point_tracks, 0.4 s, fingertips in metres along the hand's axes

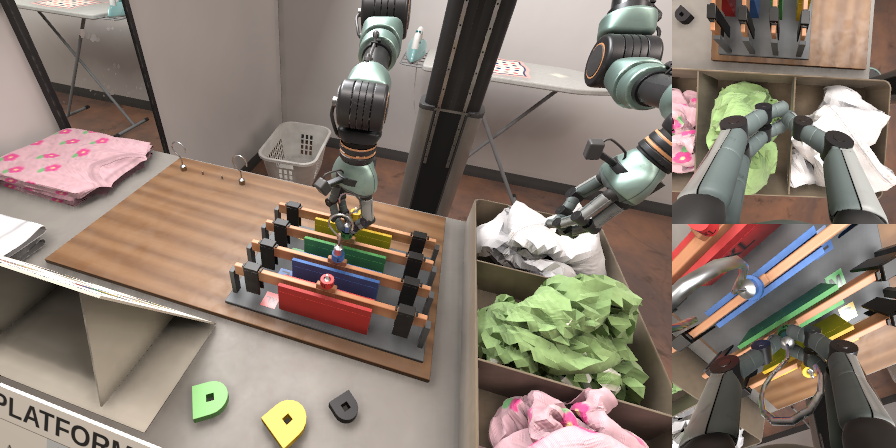R 25 2 677, -6 76 64, -68 -50 53, 4, tips 0 -11 145, 12 11 146, -12 11 146. L 370 -1 582, -46 60 66, 28 -60 75, 0, tips 0 6 144, 12 -3 146, -12 -3 146. Base. Camera 1397, 6 -76 -64
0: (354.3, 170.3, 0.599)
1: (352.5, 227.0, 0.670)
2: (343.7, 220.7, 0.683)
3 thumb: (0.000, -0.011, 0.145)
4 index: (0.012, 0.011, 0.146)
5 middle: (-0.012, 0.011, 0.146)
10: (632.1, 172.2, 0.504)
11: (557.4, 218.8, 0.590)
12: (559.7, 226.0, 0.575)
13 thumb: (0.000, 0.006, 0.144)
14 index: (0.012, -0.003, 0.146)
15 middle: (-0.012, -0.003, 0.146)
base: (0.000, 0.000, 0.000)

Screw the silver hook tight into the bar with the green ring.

0: (353.5, 170.0, 0.599)
1: (347.7, 228.6, 0.665)
2: (346.7, 219.0, 0.687)
3 thumb: (0.000, -0.013, 0.145)
4 index: (0.012, 0.014, 0.146)
5 middle: (-0.012, 0.013, 0.146)
10: (632.1, 172.2, 0.504)
11: (557.4, 218.8, 0.590)
12: (559.8, 226.0, 0.575)
13 thumb: (0.000, 0.005, 0.144)
14 index: (0.012, -0.002, 0.146)
15 middle: (-0.012, -0.002, 0.146)
